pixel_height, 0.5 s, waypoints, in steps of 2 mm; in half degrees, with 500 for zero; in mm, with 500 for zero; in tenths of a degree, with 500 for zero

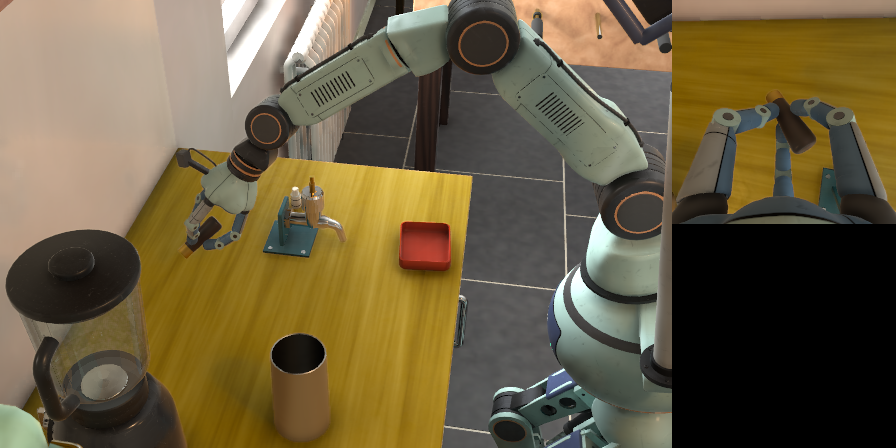R -245 924 1120, -55 83 -9, 48 40 78, 19, tips 0 -15 145, 17 7 145, -17 8 146. Base. Camera 1906, -1 63 78, 100 1 0

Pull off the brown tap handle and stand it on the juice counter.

R239246491570452476486t500515492i472491482m527489483 B500500500
